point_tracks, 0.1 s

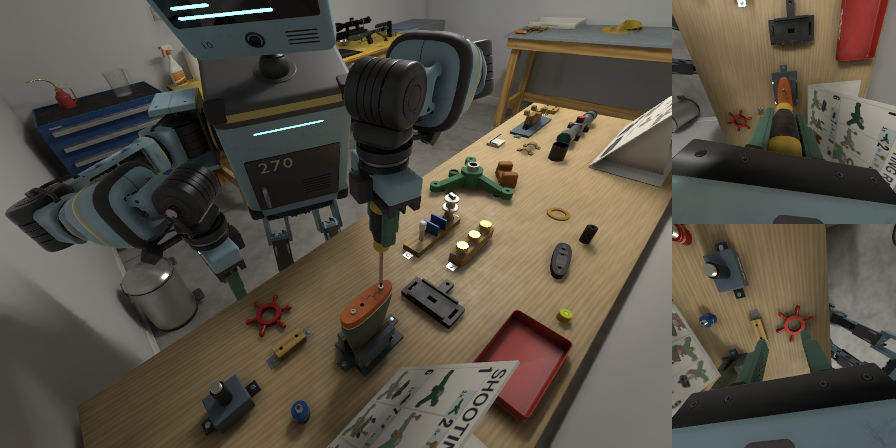R -194 113 571, 9 75 65, -66 -44 60, 46. L 72 11 473, 8 75 65, 39 58 -72, 29. Base. Camera 619, -9 -76 -65
0: (208.9, 237.1, 0.493)
1: (240.4, 293.3, 0.551)
2: (224.2, 273.5, 0.591)
10: (382.7, 162.2, 0.395)
11: (389.1, 239.8, 0.456)
12: (373.6, 221.1, 0.491)
base: (0.000, 0.000, 0.000)

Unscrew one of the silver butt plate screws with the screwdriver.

0: (208.9, 237.1, 0.493)
1: (240.4, 293.4, 0.551)
2: (224.3, 273.6, 0.591)
10: (382.5, 162.9, 0.395)
11: (386.7, 233.0, 0.469)
12: (375.5, 228.3, 0.479)
